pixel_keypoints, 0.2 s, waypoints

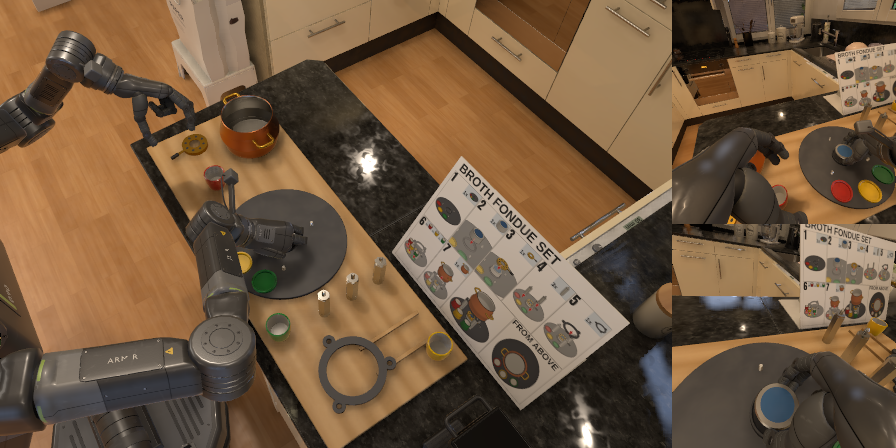R -121 26 1195, 5 15 99, 99 10 -7, 51, tips 15 14 124, 23 81 125, 6 79 125, -10 43 56, -22 42 51. L -338 -189 1101, 29 83 47, -84 46 -29, 66, tips 15 -7 124, 23 -87 126, 6 -88 125, -10 -41 66, -21 -39 60. Base. Camera 1074, 0 -54 -84

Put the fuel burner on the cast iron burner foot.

R436506501433515501458519502t500507500i500497500m500497499r500500500l500500500 L309277500317373501354350499t500500500i500500500m500500500r500500500l500500500 B500500500
